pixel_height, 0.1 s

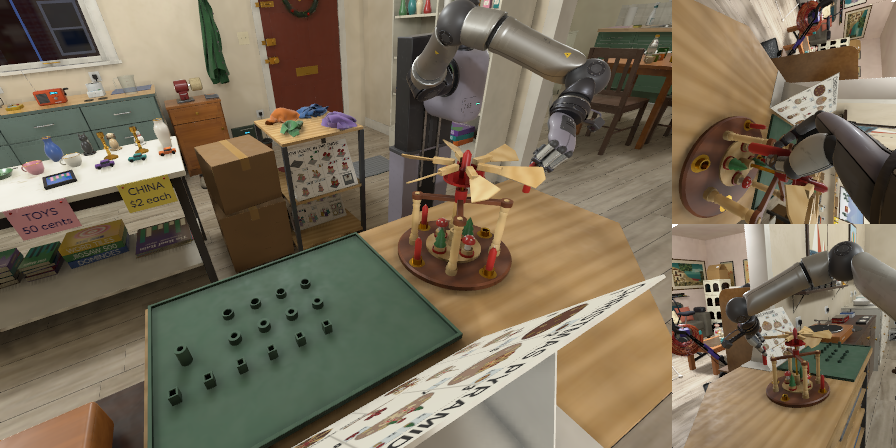R 380 291 597, -50 86 13, -23 1 -97, 4, tips 13 26 105, 14 48 106, 5 37 58, -8 35 51. Base. Camera 485, -4 54 84, 100 7 0

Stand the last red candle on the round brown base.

R516195129501494502496t501505498i501494498m500500500r500500500 B500500500
